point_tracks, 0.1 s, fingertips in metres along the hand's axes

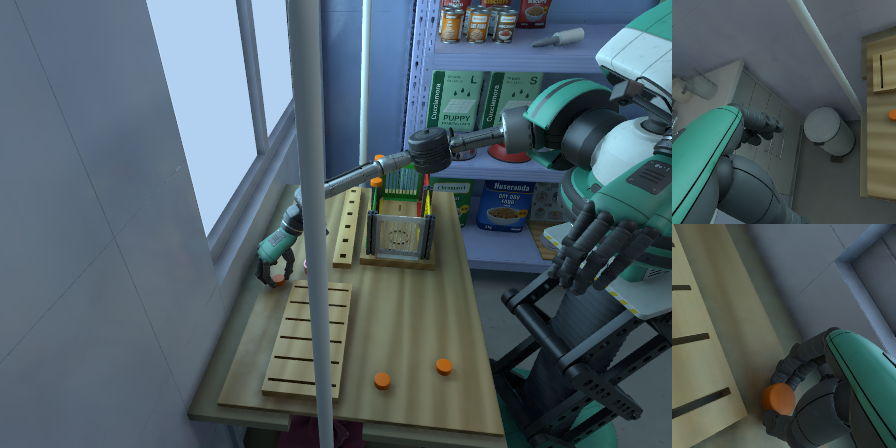R -147 141 1046, 2 81 59, -85 32 -42, 23, tips 15 26 124, 24 63 125, 6 65 125, -10 40 63, -21 40 57. L 320 43 507, 1 81 59, 90 -27 35, 96, tips 15 12 123, 21 -106 124, 4 -106 125, -13 -107 122, -28 -104 102. Base. Camera 754, -1 -81 -59
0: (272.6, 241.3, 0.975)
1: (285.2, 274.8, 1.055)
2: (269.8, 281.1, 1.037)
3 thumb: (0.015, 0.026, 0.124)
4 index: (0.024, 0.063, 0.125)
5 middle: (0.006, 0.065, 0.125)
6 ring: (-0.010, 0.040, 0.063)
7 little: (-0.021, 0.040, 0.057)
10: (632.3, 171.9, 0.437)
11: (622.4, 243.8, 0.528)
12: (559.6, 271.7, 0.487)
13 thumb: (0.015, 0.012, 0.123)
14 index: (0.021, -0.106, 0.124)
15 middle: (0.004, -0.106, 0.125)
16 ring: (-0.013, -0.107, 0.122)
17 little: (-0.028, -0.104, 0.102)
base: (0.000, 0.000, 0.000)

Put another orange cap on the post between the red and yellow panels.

0: (276.8, 233.0, 0.963)
1: (286.5, 268.6, 1.039)
2: (276.5, 272.7, 1.027)
3 thumb: (0.016, 0.039, 0.121)
4 index: (0.023, 0.055, 0.123)
5 middle: (0.006, 0.058, 0.123)
6 ring: (-0.010, 0.040, 0.061)
7 little: (-0.020, 0.039, 0.056)
10: (632.6, 171.8, 0.437)
11: (622.6, 243.7, 0.528)
12: (559.9, 271.5, 0.487)
